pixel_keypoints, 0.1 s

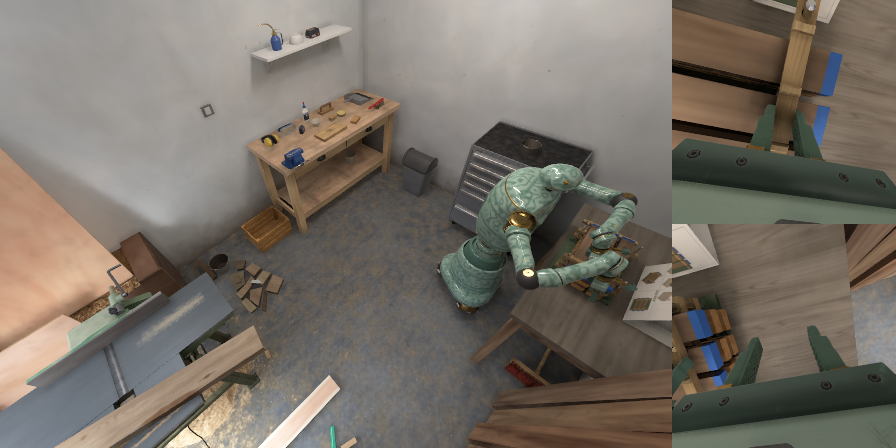R 1142 312 1193, 26 76 59, -73 56 -40, 59. L 1292 222 1345, 33 80 51, -72 56 -41, 23. Base. Camera 2236, -8 -65 -75

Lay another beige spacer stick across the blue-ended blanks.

R765578500 L761538501754571497758559504 B500500500
